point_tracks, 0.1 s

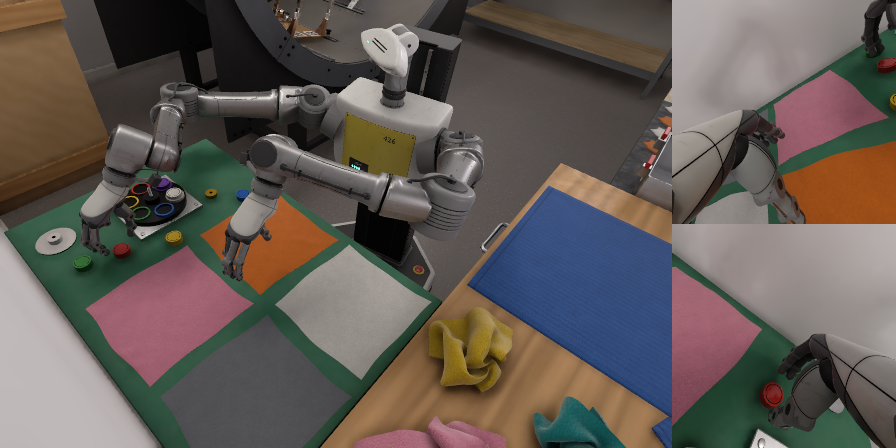R -512 39 940, -5 70 71, -66 51 -55, 51, tips 13 17 134, 26 84 136, 7 85 135, -11 43 71. L -195 62 886, -5 70 72, 50 -60 62, 104, tips 9 10 133, 25 -112 135, 7 -113 135, -11 -113 131. Base. Camera 1593, 6 -70 -71
0: (97.8, 202.0, 0.854)
1: (130.9, 231.7, 0.959)
2: (101.9, 248.0, 0.920)
3: (0.013, 0.017, 0.134)
4: (0.026, 0.084, 0.136)
5: (0.007, 0.085, 0.135)
6: (-0.011, 0.043, 0.071)
10: (240.7, 212.3, 0.800)
11: (264.0, 233.8, 0.924)
12: (228.2, 270.0, 0.847)
13: (0.009, 0.010, 0.133)
14: (0.025, -0.112, 0.135)
15: (0.007, -0.113, 0.135)
16: (-0.011, -0.113, 0.131)
base: (0.000, 0.000, 0.000)

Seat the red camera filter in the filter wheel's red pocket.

0: (98.1, 202.9, 0.856)
1: (131.1, 232.4, 0.961)
2: (102.1, 248.7, 0.922)
3: (0.014, 0.018, 0.134)
4: (0.026, 0.085, 0.136)
10: (240.7, 212.1, 0.800)
11: (264.0, 233.7, 0.924)
12: (228.2, 269.8, 0.847)
